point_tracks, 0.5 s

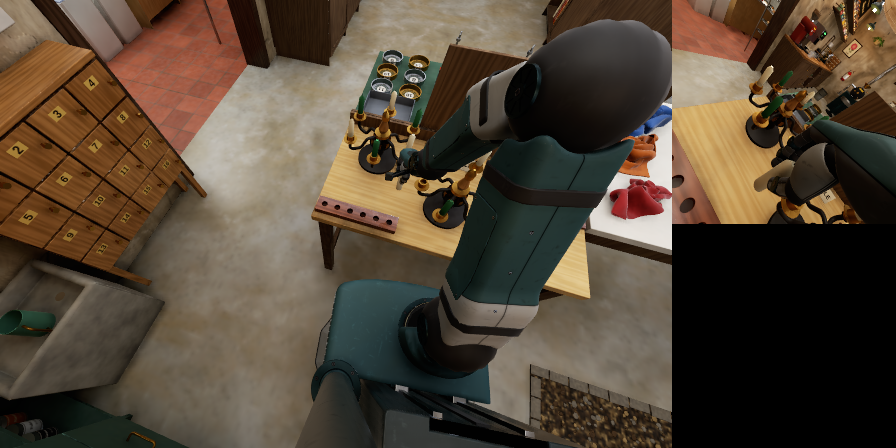R 204 -146 809, 2 44 90, 3 -90 43, 11, tips 15 32 124, 24 58 126, 6 59 125. Base. Camera 886, 0 -43 -90
0: (410.3, 148.9, 0.701)
1: (401.4, 179.9, 0.802)
2: (400.6, 171.6, 0.816)
3: (0.015, 0.032, 0.124)
4: (0.024, 0.058, 0.126)
5: (0.006, 0.059, 0.125)
base: (0.000, 0.000, 0.000)

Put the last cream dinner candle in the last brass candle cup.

0: (441.2, 136.8, 0.692)
1: (428.2, 168.3, 0.795)
2: (428.3, 163.1, 0.804)
3: (0.017, 0.049, 0.118)
4: (0.022, 0.047, 0.122)
5: (0.006, 0.051, 0.122)
